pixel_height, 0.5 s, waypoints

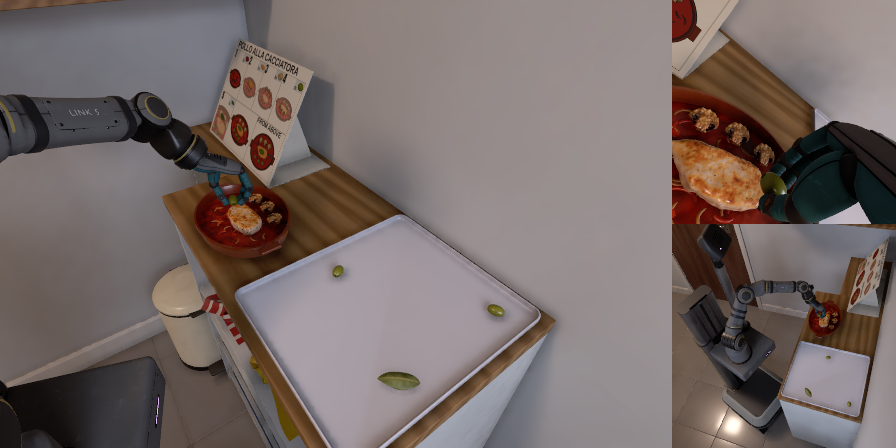R -210 425 620, 0 100 0, 96 0 29, 15, tips 12 25 105, 18 54 105, 4 53 105. Base. Camera 524, -1 62 78, 100 1 0

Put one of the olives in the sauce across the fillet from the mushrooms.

R232198099500500500497t501502499i500499500m500500500 B565476639
